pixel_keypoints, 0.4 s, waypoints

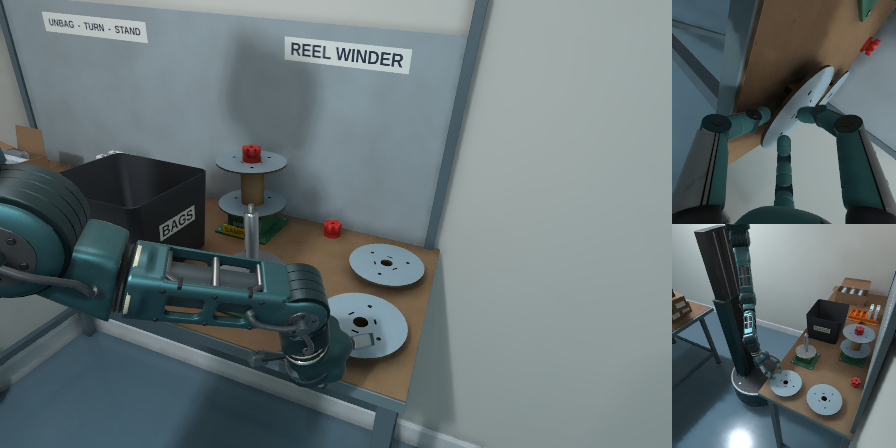R 12 197 654, 34 20 92, 33 -94 8, 37, tips 0 -27 153, 23 13 152, -23 13 152. Base. Camera 514, 8 -88 -46

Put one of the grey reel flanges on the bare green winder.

R478685500500697500511652500t500504500i497499500m503499500
